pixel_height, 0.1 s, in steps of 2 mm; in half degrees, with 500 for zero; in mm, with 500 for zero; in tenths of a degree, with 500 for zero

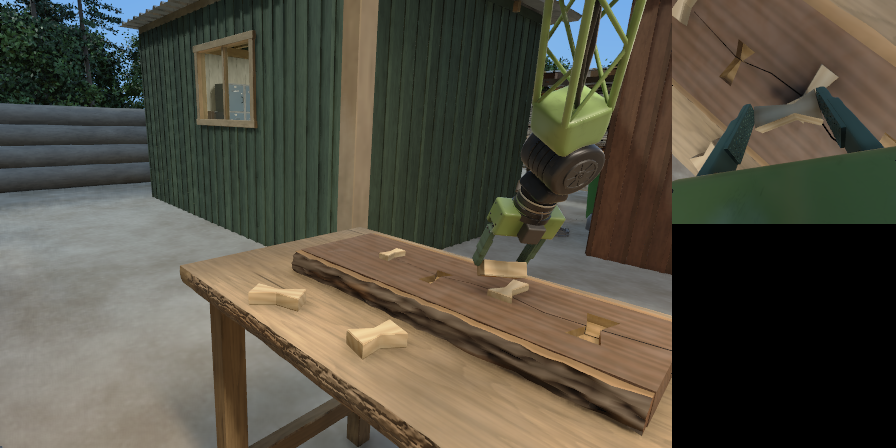R 329 256 751, -10 87 47, 99 7 7, 80. Base. Camera 1245, 1 25 97, 100 -3 0

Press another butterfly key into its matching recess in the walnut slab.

R492258493506492499490 B500500500
